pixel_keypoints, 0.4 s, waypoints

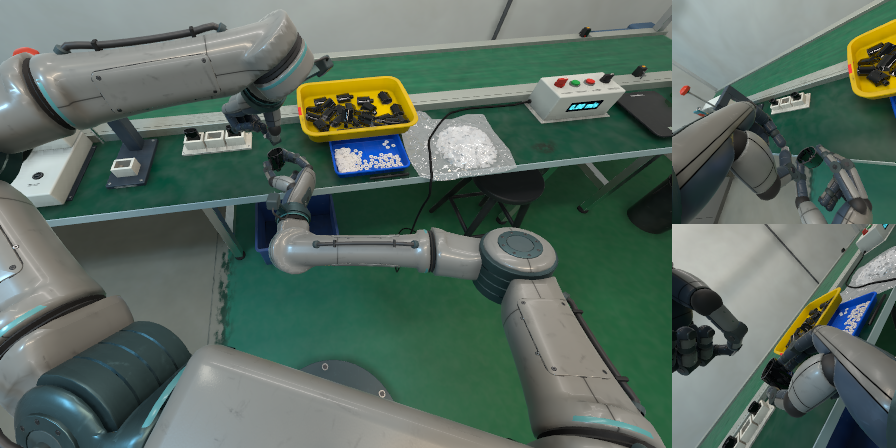R -125 -136 596, -67 -60 44, 75 -55 38, 29, tips 16 24 122, 23 68 123, 6 68 123, -8 29 64, -17 31 57. L -135 -166 538, 0 54 84, 70 60 -39, 0, tips 18 -36 105, 19 -56 104, 7 -33 76, -8 -30 69, -17 -31 61. Camera 572, 0 -54 -84

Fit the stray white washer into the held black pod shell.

R476450500435411505448399495t501526491i498485496m499489496r500500500l501500501 L415283508434376506428369506t500499498i501503498m500500500r499500499l500500501
